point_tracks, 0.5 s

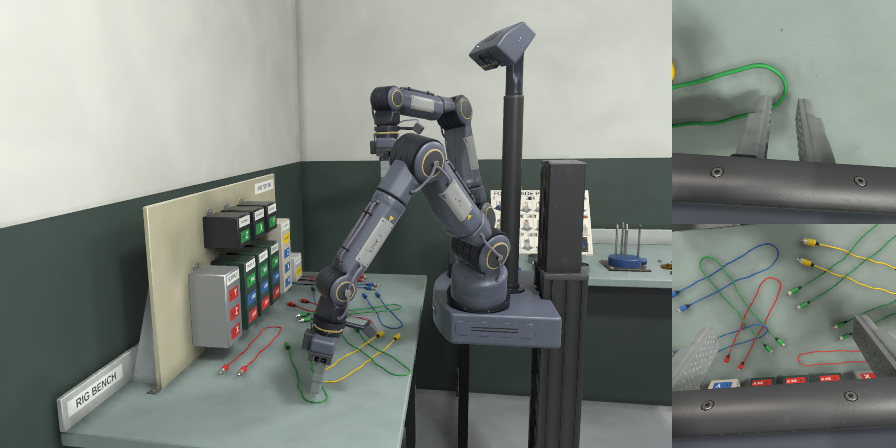R 142 -117 1556, 2 99 17, -19 17 -97, 110. L -41 340 1195, -19 96 19, -13 16 -98, 20. Base. Camera 574, -2 -99 -16
0: (386.0, 136.8, 1.536)
1: (388.7, 178.6, 1.618)
2: (383.8, 183.1, 1.493)
10: (326.2, 330.8, 1.173)
11: (314.3, 387.6, 1.176)
12: (317.3, 379.3, 1.215)
base: (0.000, 0.000, 0.000)

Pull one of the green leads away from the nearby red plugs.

0: (386.0, 136.8, 1.536)
1: (388.7, 178.6, 1.619)
2: (383.8, 183.0, 1.493)
10: (323.5, 344.3, 1.176)
11: (311.0, 399.9, 1.183)
12: (315.0, 392.0, 1.218)
